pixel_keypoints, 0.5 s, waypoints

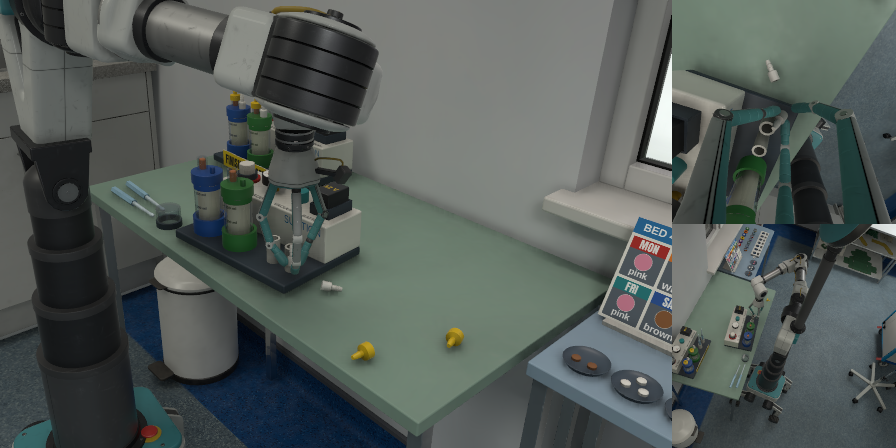R -71 63 1105, -4 90 43, -78 24 -58, 18, tips 0 -13 198, 17 10 200, -11 9 198. Base. Camera 1394, 3 -90 -44

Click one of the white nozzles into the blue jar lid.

R457469511462563507452568515t500505499i500500500m504494498 B500500500
